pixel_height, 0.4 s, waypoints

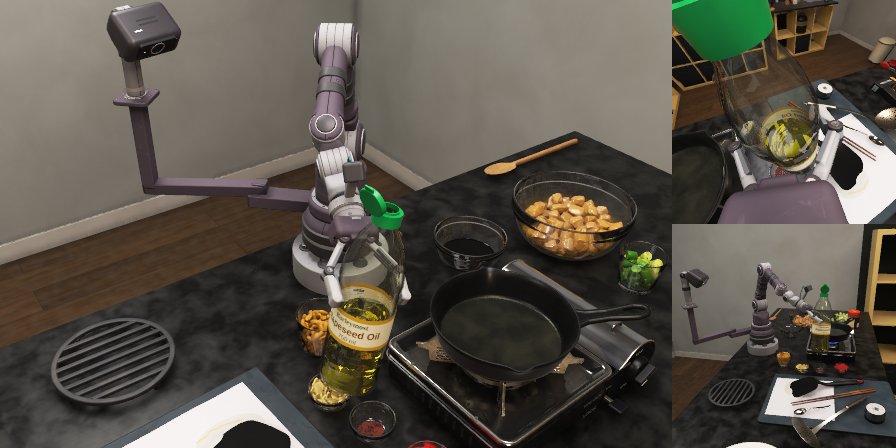R 41 512 626, 21 42 -89, -92 -21 -32, 71. Camera 765, 0 55 84, 100 0 0

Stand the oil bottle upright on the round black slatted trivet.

R247300243503551477495
